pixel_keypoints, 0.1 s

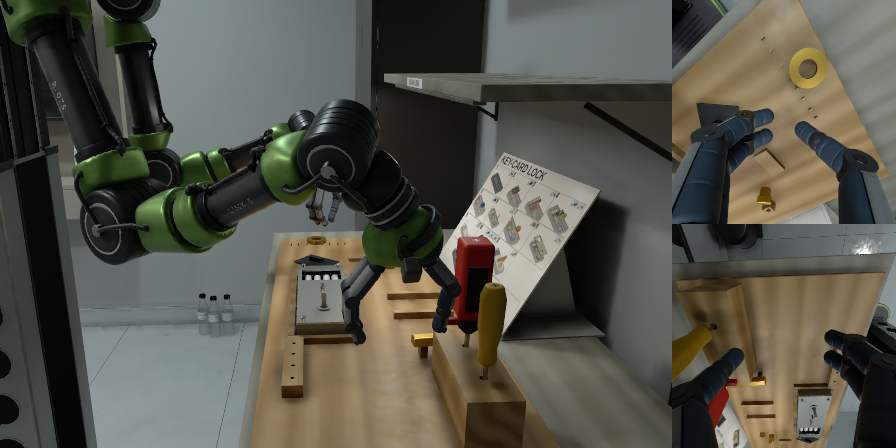R 75 120 683, 0 91 41, -99 5 -10, 82, tips 0 -51 145, 12 49 147, -12 49 146. L -25 -16 1422, 0 96 28, 61 -22 76, 21, tips 0 20 145, 12 -19 146, -12 -19 146. Base. Camera 465, 0 -96 -27

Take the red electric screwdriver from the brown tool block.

R551465615586588604508595600t500500500i500500500m500500500 L489419500493488498485492502t500500500i500500500m500500500 B500500500
